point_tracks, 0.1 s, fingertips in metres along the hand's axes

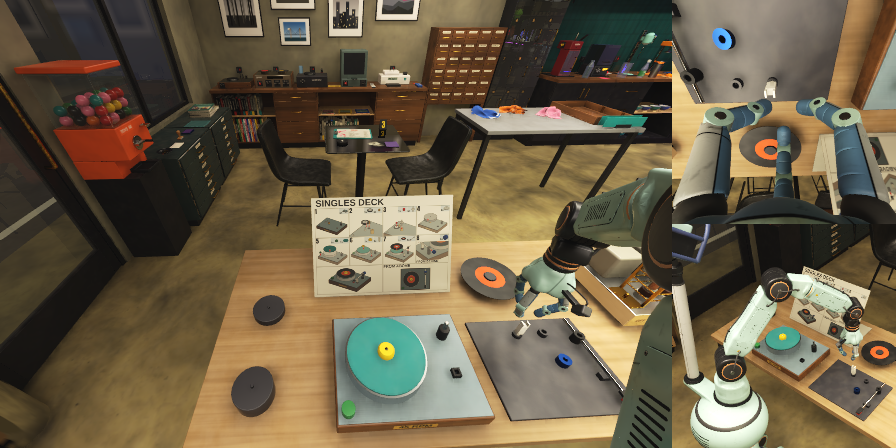R 459 201 644, -1 80 60, -88 -30 38, 33, tips 0 -24 147, 21 13 147, -21 12 146. Base. Camera 681, 0 -79 -61
0: (550.6, 272.3, 0.572)
1: (538.7, 311.1, 0.634)
2: (513.5, 302.0, 0.654)
3 thumb: (0.000, -0.024, 0.147)
4 index: (0.021, 0.013, 0.147)
5 middle: (-0.021, 0.012, 0.146)
base: (0.000, 0.000, 0.000)

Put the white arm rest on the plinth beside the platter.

0: (553.3, 276.8, 0.589)
1: (541.7, 314.0, 0.652)
2: (517.1, 305.4, 0.671)
4 index: (0.021, 0.012, 0.146)
